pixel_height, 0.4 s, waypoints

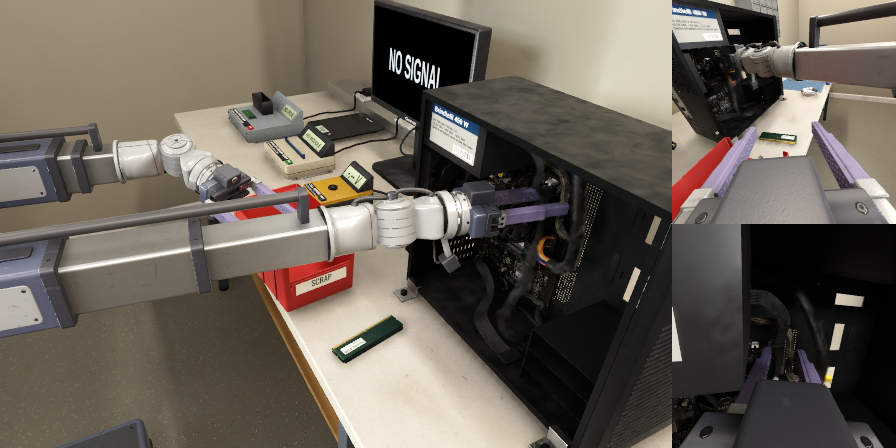R 313 366 640, 98 -3 18, 18 1 -98, 36. L -103 438 688, 76 27 -59, -61 0 -79, 80. Camera 622, 0 53 85, 100 1 0

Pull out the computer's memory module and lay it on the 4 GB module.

R538203253499499500501 L275225183500500500500
